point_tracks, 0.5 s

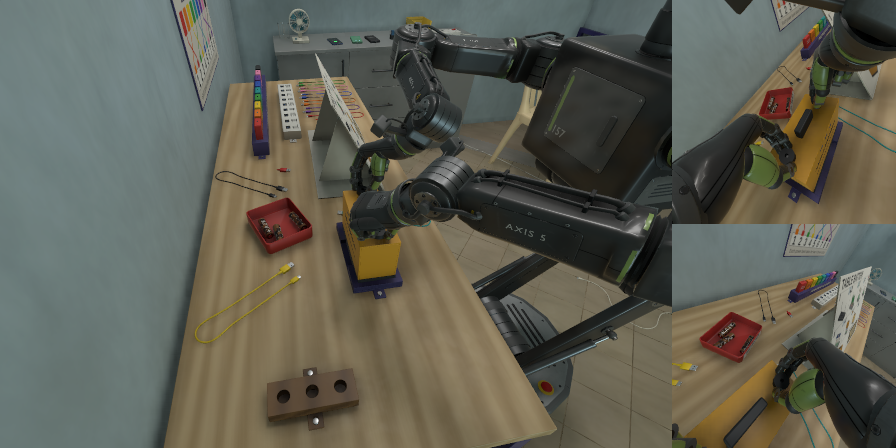R 59 -77 725, -24 82 52, -51 -56 65, 18, tips 15 30 124, 24 62 125, 7 65 125, -10 43 56, -22 42 51. L 82 14 623, 15 54 82, 85 35 -39, 18, tips 16 -31 124, 24 -64 125, 6 -65 125, -10 -43 57, -22 -41 52. Base. Camera 566, 0 -74 -67
0: (378.7, 135.5, 0.662)
1: (367.1, 192.3, 0.712)
2: (357.2, 183.7, 0.737)
3: (0.015, 0.030, 0.124)
4: (0.024, 0.062, 0.125)
5: (0.007, 0.065, 0.125)
6: (-0.010, 0.043, 0.056)
7: (-0.022, 0.042, 0.051)
10: (374.9, 190.8, 0.524)
11: (387.7, 234.1, 0.615)
12: (369.4, 226.9, 0.630)
13: (0.016, -0.031, 0.124)
14: (0.024, -0.064, 0.125)
15: (0.006, -0.065, 0.125)
16: (-0.010, -0.043, 0.057)
17: (-0.022, -0.041, 0.052)
base: (0.000, 0.000, 0.000)

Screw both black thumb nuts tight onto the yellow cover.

0: (379.0, 135.3, 0.663)
1: (365.3, 190.3, 0.718)
2: (359.4, 185.0, 0.733)
3: (0.016, 0.036, 0.122)
4: (0.023, 0.060, 0.124)
5: (0.007, 0.061, 0.124)
6: (-0.011, 0.043, 0.056)
7: (-0.022, 0.041, 0.051)
10: (374.8, 190.4, 0.523)
11: (384.4, 232.4, 0.618)
12: (372.9, 227.9, 0.627)
13: (0.016, -0.038, 0.122)
14: (0.023, -0.061, 0.124)
15: (0.006, -0.062, 0.124)
16: (-0.010, -0.043, 0.056)
17: (-0.021, -0.042, 0.051)
